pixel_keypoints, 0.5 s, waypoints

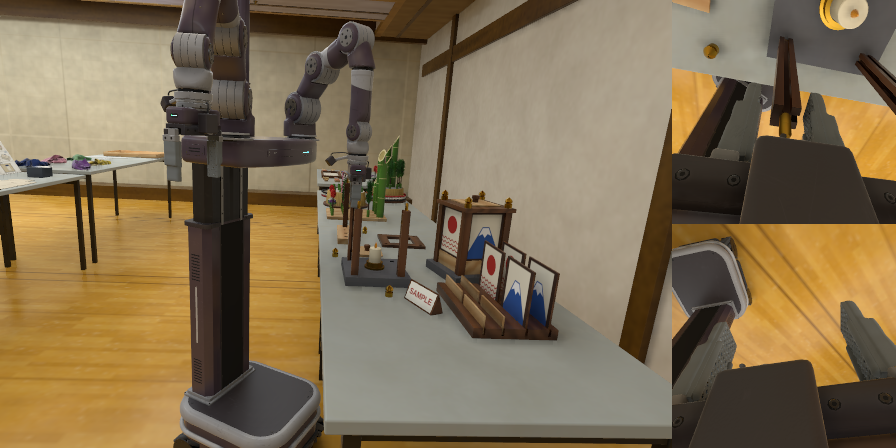R -278 -101 815, -5 97 22, -45 17 -88, 94. L 61 -69 1332, -5 98 22, 6 22 -97, 39. Base. Camera 443, 5 -97 -22

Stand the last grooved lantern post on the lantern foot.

R358329501380420500337425500 L523374519522431519520428518 B500500500
